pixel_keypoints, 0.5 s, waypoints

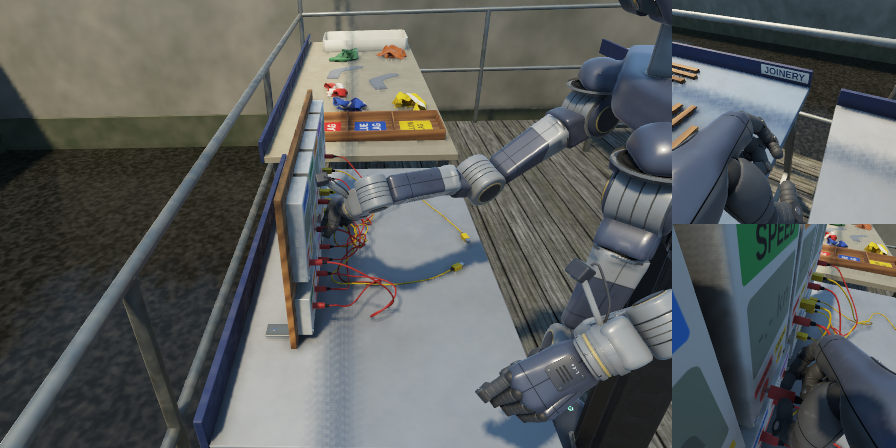R -33 18 1147, -49 71 50, 5 -55 83, 2, tips 14 34 106, 19 57 109, 6 46 62, -10 43 55, -22 42 50. L 228 232 690, -36 43 83, 80 -31 51, 15, tips 17 -26 106, 17 -68 108, 7 -44 74, -10 -40 66, -22 -39 60. Base. Camera 809, -3 -85 -53

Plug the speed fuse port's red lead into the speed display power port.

R506454497481511500482507495t506526483i506473475m500499501r500500500l501500501 L714713500662725501645744498t500500500m500500500r500500500l500500500 B500500500
